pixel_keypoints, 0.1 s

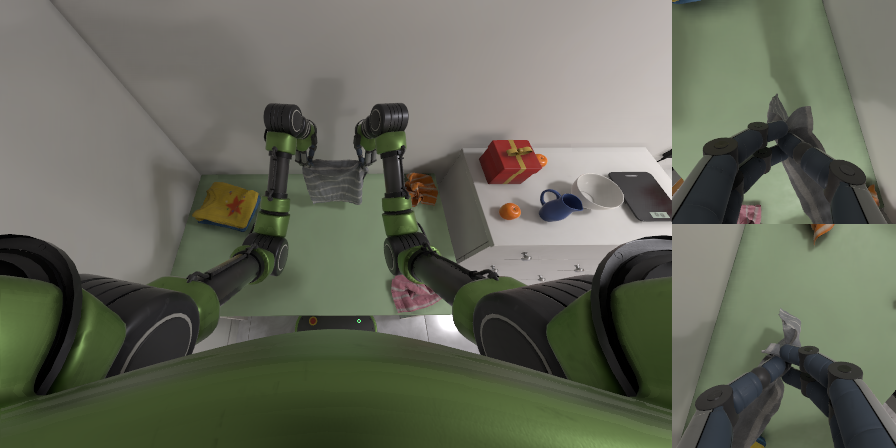R 95 -219 788, 0 44 90, 50 78 -38, 0, tips 0 -7 145, 12 5 147, -12 4 146. L -96 -218 787, 0 44 90, 49 -78 38, 0, tips 0 3 146, 12 -5 147, -12 -1 146. Base. Head 0 64. Camera 1683, 0 -43 -90

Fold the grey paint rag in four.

R530368508t500520490i500483492m500486493 L468367505t500481489i500516493m500513493 B500500500
